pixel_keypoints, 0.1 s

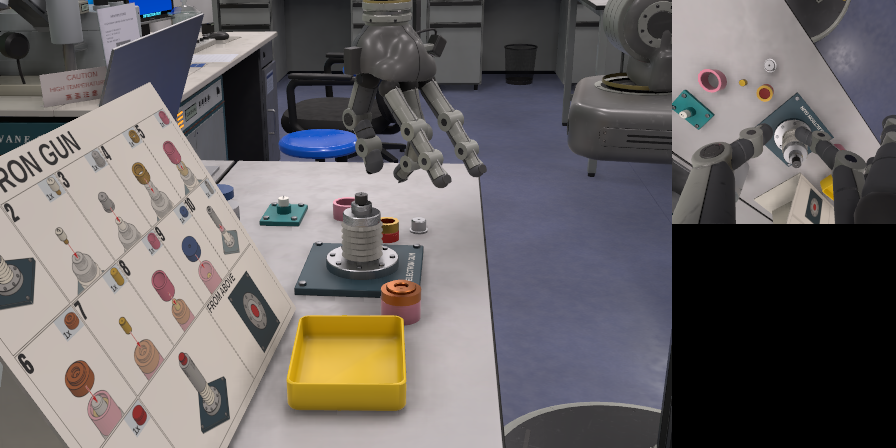R 67 -82 1082, 3 94 34, 63 25 -73, 29, tips 0 -28 176, 30 124 158, 0 25 178, -30 124 158. Camera 427, -2 -94 -34

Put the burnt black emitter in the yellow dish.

R534260460523399461546410462t500500500i500500500m500500500r500501499
